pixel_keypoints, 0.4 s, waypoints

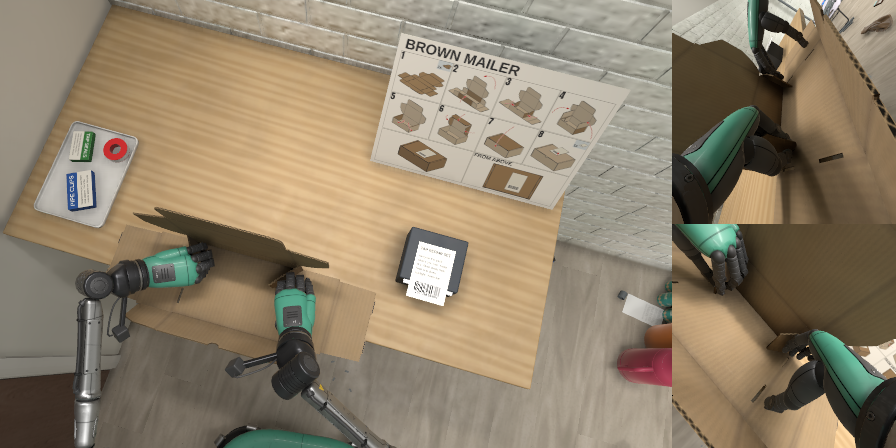R -97 169 978, -3 13 99, -10 -99 13, 78, tips 15 0 125, 20 92 126, 4 94 125, -12 95 122, -28 95 107. L -285 90 1016, 22 -13 97, -97 6 23, 0, tips 13 -37 122, 21 -53 126, 4 -50 123, -12 -57 121, -27 -63 109. Base. Camera 1874, 0 -25 -97

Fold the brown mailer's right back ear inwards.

R434602508441640507440564508t500499500i502502500m500500500r500500500l500500500 L338582517365564515372563515t503489497i499512496m500502499r500501500l500498501 B500500500
